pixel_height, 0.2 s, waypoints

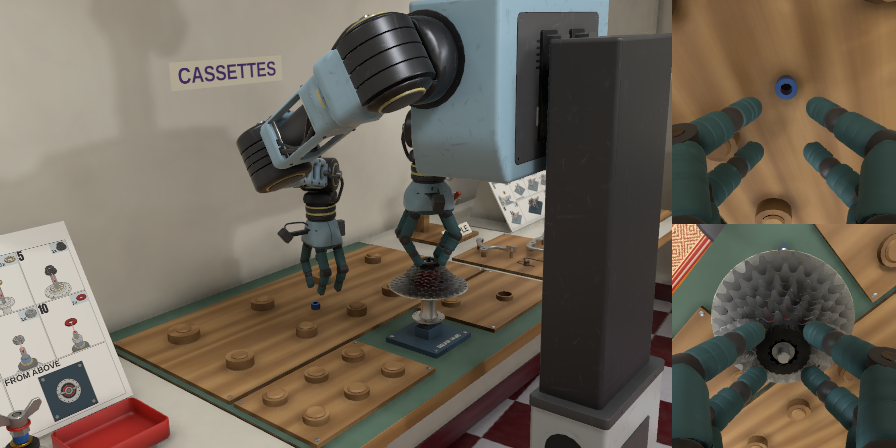R 147 377 1144, -1 100 0, -100 -1 -8, 25, tips 18 -20 131, 19 21 131, -19 20 131, -19 -21 131. L -42 478 1299, 0 100 0, -47 0 88, 29, tips 19 23 131, 19 -23 131, -19 -23 131, -19 23 131. Base. Camera 530, -1 27 96, 100 4 0

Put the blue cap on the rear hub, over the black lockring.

R427254153500429500501t500499500i500500500m500501500r500499500 L323282052500501500499i500501500m500500500r500499500 B500500500
